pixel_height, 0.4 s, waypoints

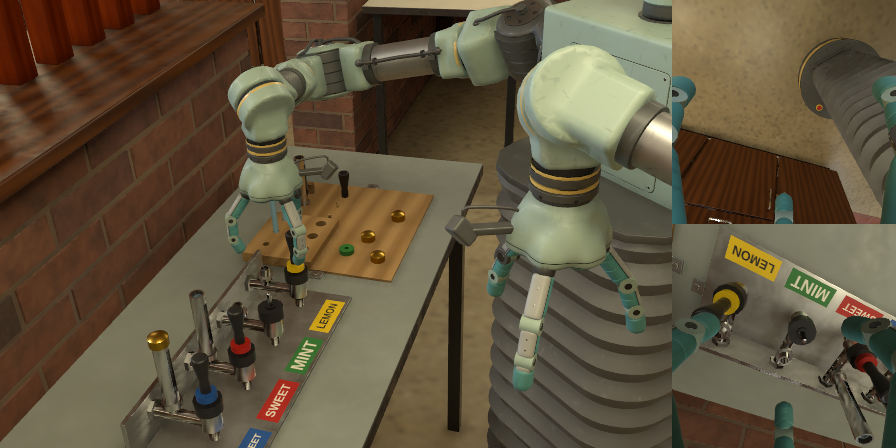R -135 654 1065, -1 100 0, -41 0 -91, 104, tips 0 -64 147, 51 29 147, -51 29 147. L 179 496 621, 0 100 0, -50 0 87, 142, tips 0 82 147, 71 -41 147, -71 -41 147. Base. Camera 849, -3 51 86, 100 6 0

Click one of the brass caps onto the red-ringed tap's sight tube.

R294225198500459500470t500513500i484491495m516491495 L549324354 B500500500
